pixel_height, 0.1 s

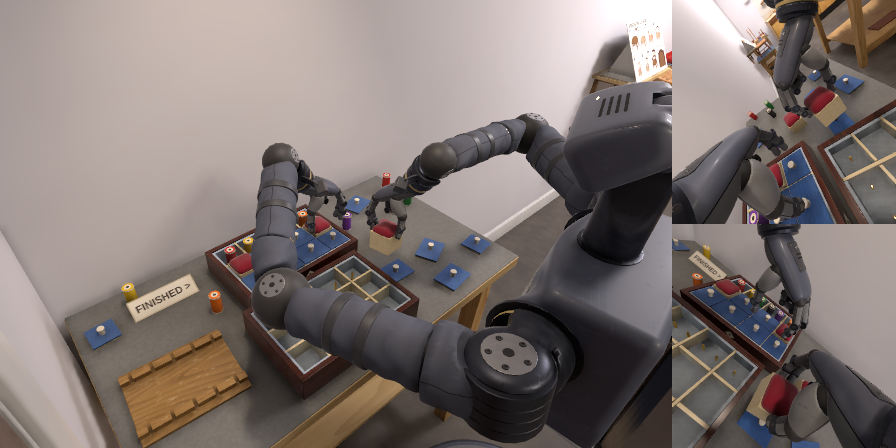R 121 628 811, 0 99 -13, -74 9 67, 51, tips 15 13 124, 24 79 125, 7 79 126, -10 42 56, -22 42 51. L -22 620 830, 0 100 0, -72 0 -69, 69, tips 15 -5 125, 24 -89 125, 6 -88 125, -10 -40 66, -21 -39 59. Base. Camera 776, 0 60 80, 100 0 0

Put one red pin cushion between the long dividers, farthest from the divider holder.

R378242142498507500485t501512499i499495500m500494499r500500500l500500500 L320216154500500501499t500500500i500500501m500500500r500500500l500500499 B500500500
